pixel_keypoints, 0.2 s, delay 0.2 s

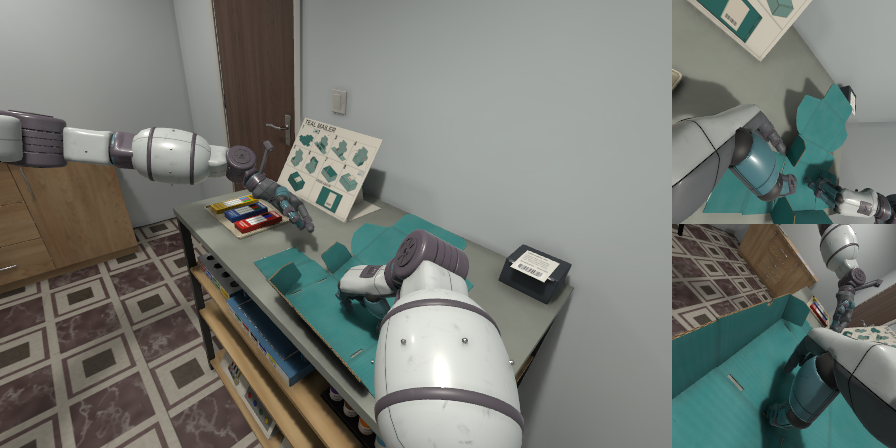R 60 196 661, 10 75 65, -76 -36 54, 41, tips 23 15 153, 21 99 154, 8 54 93. L -90 -4 823, 47 59 -66, -53 -41 -75, 26, tips 22 -26 153, 22 -90 155, 8 -55 93. Base. Camera 509, 5 -87 -48

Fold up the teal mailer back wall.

R524588516535650518518633506t504515499i501498500m500500500 L451452509470470509478487515t500500500i500500500m500500500 B500500500
